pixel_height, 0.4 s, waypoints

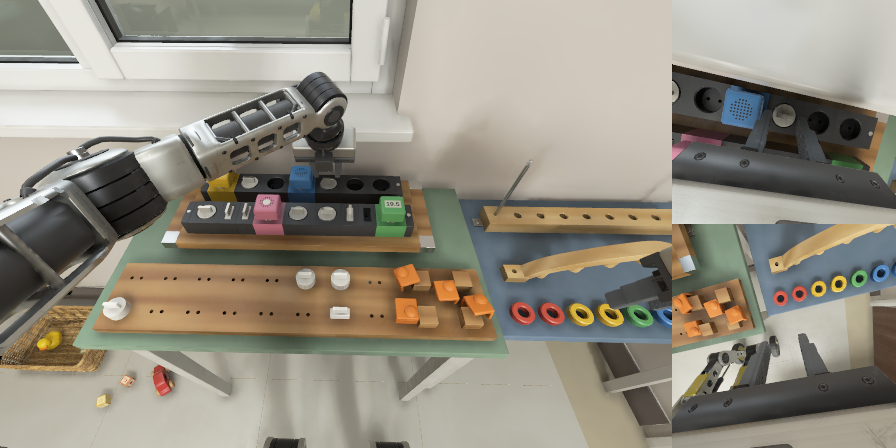R 377 340 150, 1 99 17, 100 0 -3, 40. L -20 416 476, 1 94 34, 100 0 -2, 35. Base. Head 2 52. Camera 540, 0 78 62, 100 0 0

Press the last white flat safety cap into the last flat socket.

R548285174495500501500 L294172162496500501500 B500500500
